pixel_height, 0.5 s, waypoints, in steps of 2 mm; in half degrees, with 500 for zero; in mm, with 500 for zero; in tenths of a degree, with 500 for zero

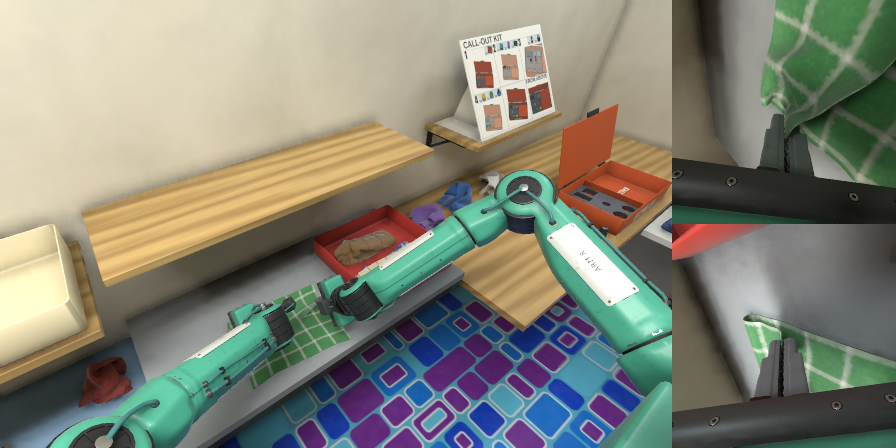R -45 743 633, -45 70 56, 38 72 -58, 2. L -247 743 539, -57 69 44, 40 70 -59, 2. Base. Camera 1605, 0 61 79, 100 1 0

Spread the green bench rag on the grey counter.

R320301430500500500503 L233333430500500500498 B500500500
